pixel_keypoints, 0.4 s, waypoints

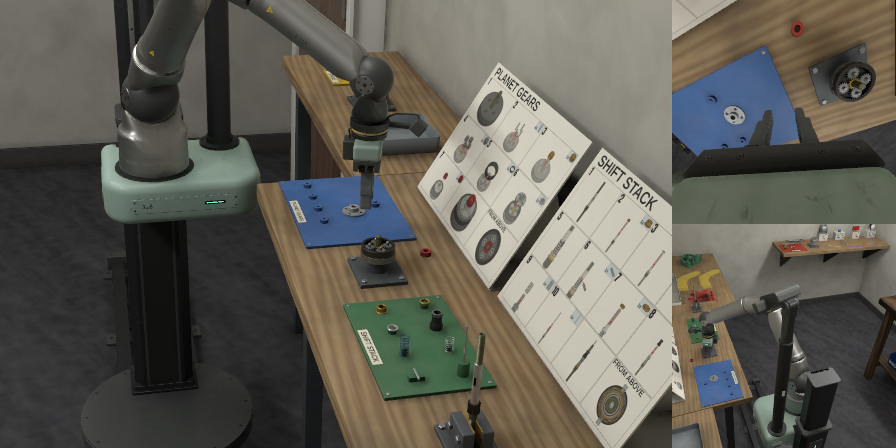R 55 -48 1824, -2 89 45, -10 44 -89, 32. Base. Camera 865, 3 -89 -45

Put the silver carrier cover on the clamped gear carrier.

R519362562522441559510455563 B500500500
